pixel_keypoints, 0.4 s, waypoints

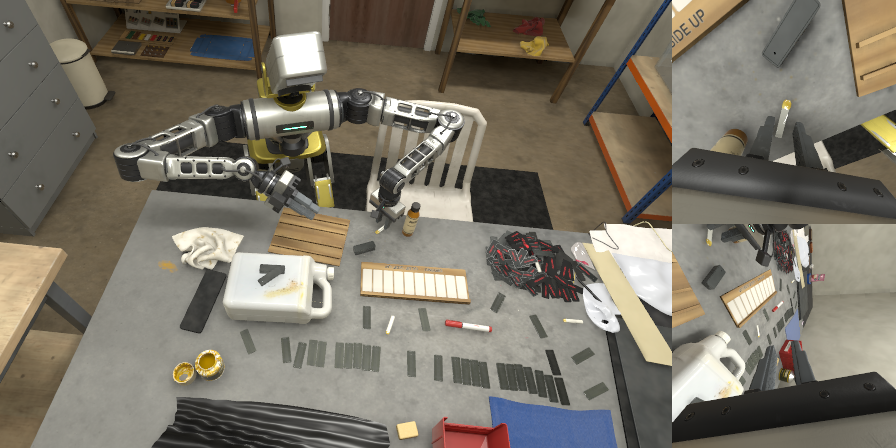R -63 -32 1098, 83 54 16, 47 -52 -71, 21. L 159 -6 1383, -5 59 81, -68 -61 40, 27. Base. Camera 1848, 4 -59 -81

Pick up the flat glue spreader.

R438444500 L550472519540498517550510517 B500500500
